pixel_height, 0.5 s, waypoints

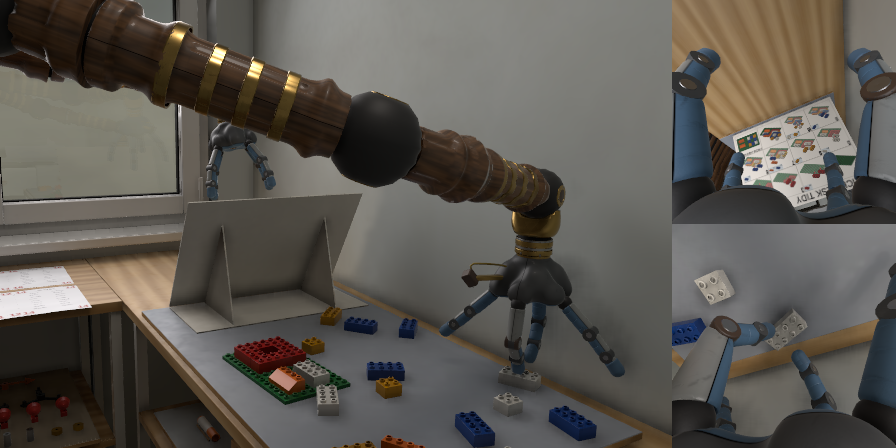R 330 409 1039, 0 100 0, 56 0 83, 39, tips 0 -30 179, 146 0 157, 0 29 179, -146 0 158. L -251 216 1735, 20 97 -14, 59 0 81, 195, tips 0 110 179, 110 0 179, 0 -110 179, -110 0 179. Base. Camera 469, 0 18 98, 100 -2 0

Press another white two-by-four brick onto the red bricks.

R523371037500500499501t500501500i499500501m500500500r500500500 L240187253 B500500500
